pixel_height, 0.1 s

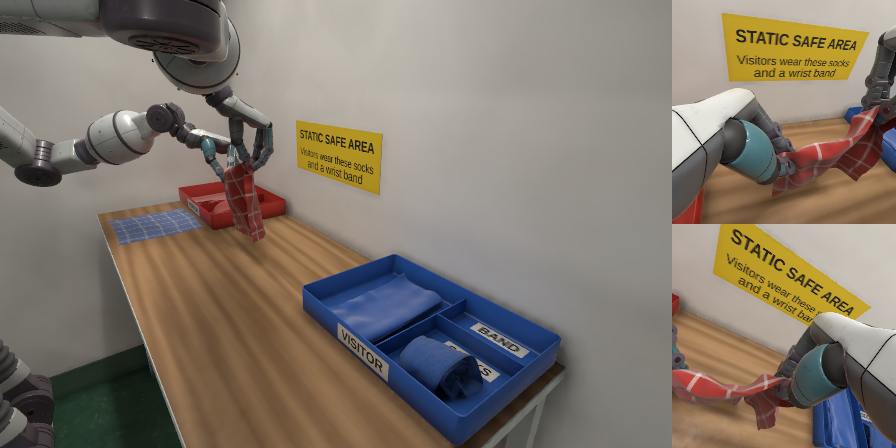R -212 192 932, -1 100 0, 88 1 47, 0, tips 21 48 153, 29 64 155, 4 58 153. L -314 255 1049, 36 77 -52, -83 1 -56, 0, tips 21 -46 154, 32 -62 155, 7 -60 153. Base. Camera 477, 0 36 93, 100 -1 0

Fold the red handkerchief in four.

R249165278501494500500t504533486i500476489m502492495 L224174225512503508500t505465485i496523489m500508496 B500500500
